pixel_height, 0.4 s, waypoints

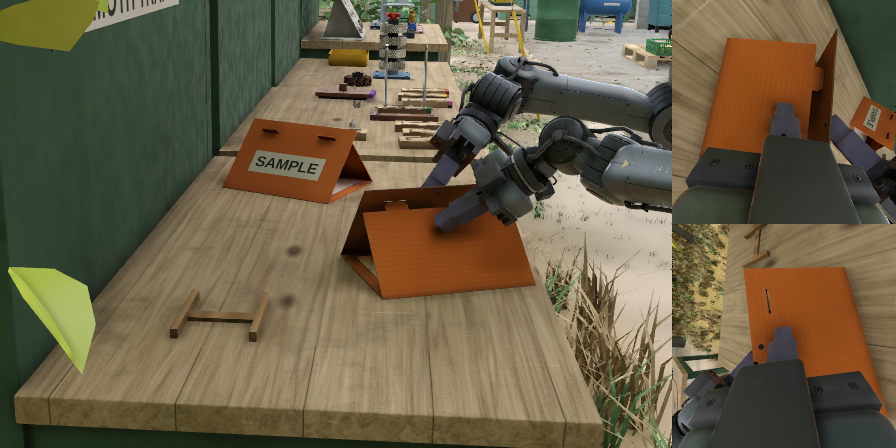R 151 373 1414, -54 60 -59, -22 57 79, 0. L 170 399 1345, -77 60 21, -23 -57 79, 0. Base. Camera 489, 1 29 96, 100 -2 0

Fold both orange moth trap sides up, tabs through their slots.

R429192114 L445221089500500500501 B500500500
